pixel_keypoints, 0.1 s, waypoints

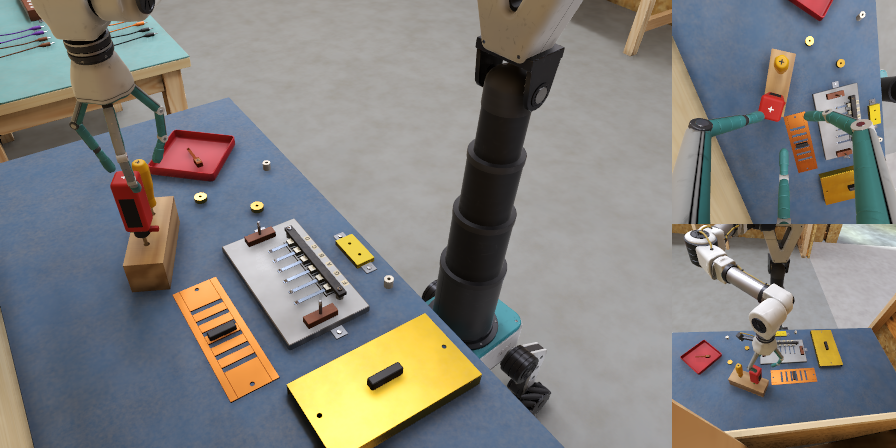R -323 -87 927, 3 70 71, 98 14 -17, 69, tips 0 -41 199, 35 20 199, -36 20 199. Base. Camera 808, 0 -75 -67

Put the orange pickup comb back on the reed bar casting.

R299353470302440474338456469t500511500i490494500m510494500 B500500500
